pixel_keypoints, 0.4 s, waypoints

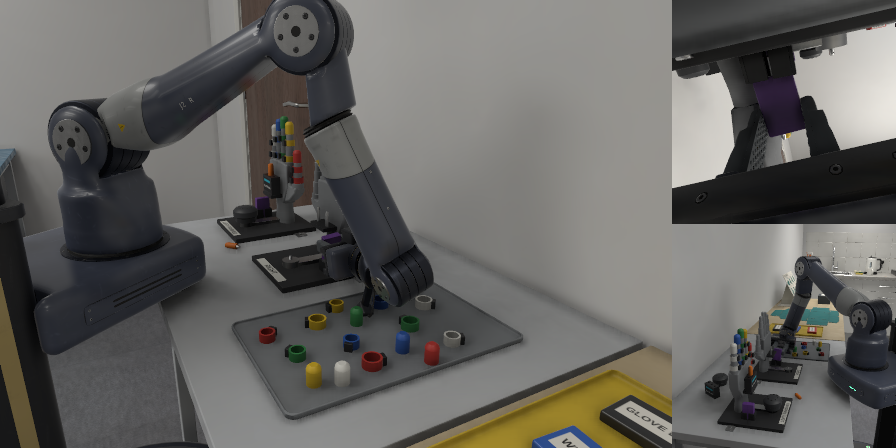R -5 35 861, -43 -16 89, -89 22 -39, 33. Base. Camera 362, 0 -95 -30

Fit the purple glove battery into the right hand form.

R528532506507525506485532508 B500500500
